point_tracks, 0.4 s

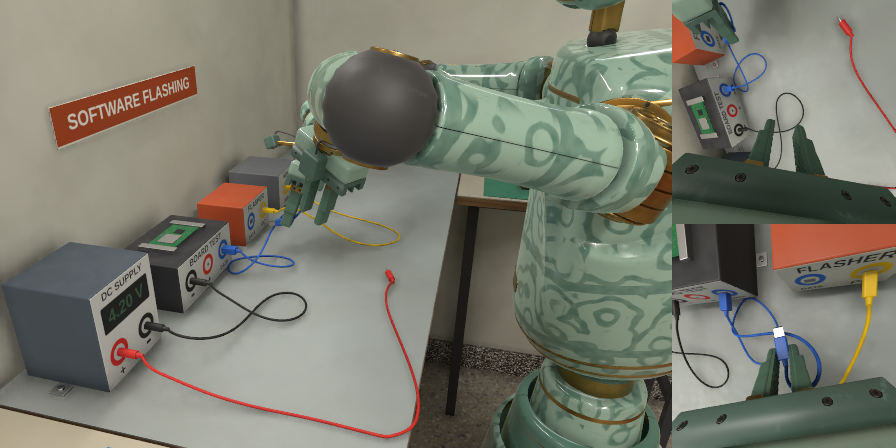R -96 -9 1072, -34 92 20, 8 -18 98, 14. L -33 -22 832, -26 75 61, 67 59 -45, 25. Base. Camera 511, 0 -91 -42
0: (306.6, 161.5, 1.049)
1: (285.5, 219.8, 1.056)
2: (288.2, 216.8, 1.089)
10: (333.4, 143.6, 0.760)
11: (323.1, 217.4, 0.822)
12: (304.1, 200.6, 0.843)
base: (0.000, 0.000, 0.000)

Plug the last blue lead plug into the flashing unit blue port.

0: (300.7, 170.3, 1.056)
1: (275.1, 220.5, 1.099)
2: (278.3, 217.0, 1.117)
10: (333.4, 143.6, 0.760)
11: (323.1, 217.4, 0.822)
12: (304.0, 200.6, 0.843)
